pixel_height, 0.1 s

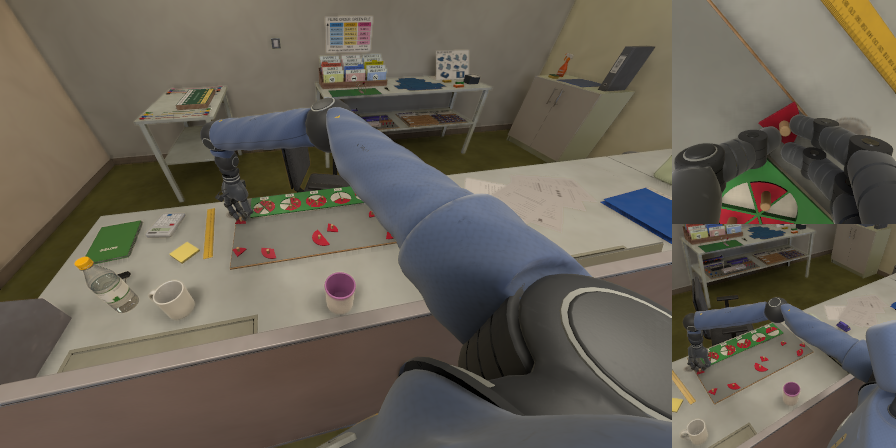R -400 676 803, -7 100 4, -85 -8 52, 3, tips 0 -14 177, 15 15 178, -15 8 178. Base. Head -34 42. Camera 717, 0 67 74, 100 0 0

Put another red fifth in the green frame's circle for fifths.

R240211057500497500497t500505499i500495499m500501499 B500500500 E501500
